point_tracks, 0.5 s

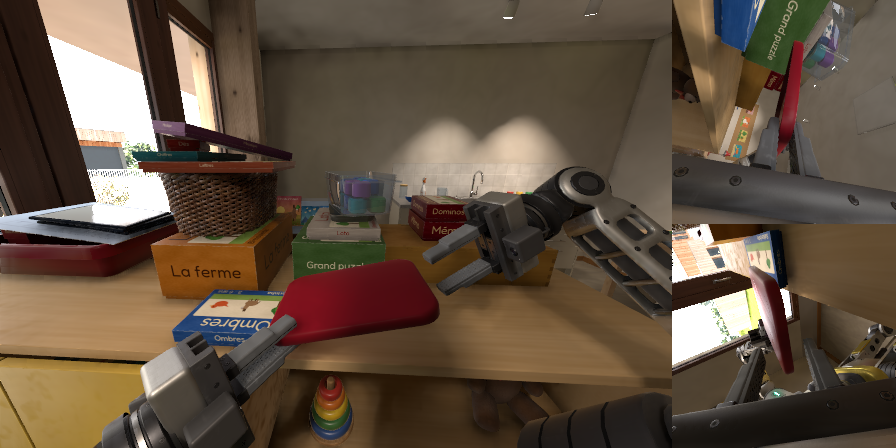R 145 64 307, -86 50 -3, 47 83 29, 45. L -59 132 269, 65 -34 68, -22 -94 -26, 13. Camera 292, 0 -96 -27
0: (513.8, 225.8, 0.311)
1: (432.1, 251.0, 0.298)
2: (448.2, 287.6, 0.317)
10: (171.1, 429.7, 0.187)
11: (282.0, 321.6, 0.264)
12: (289.7, 344.2, 0.273)

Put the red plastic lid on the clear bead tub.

0: (529.6, 228.2, 0.288)
1: (435.0, 232.9, 0.283)
2: (444.0, 277.4, 0.299)
10: (147.9, 432.5, 0.176)
11: (268.5, 315.4, 0.252)
12: (278.0, 336.5, 0.260)
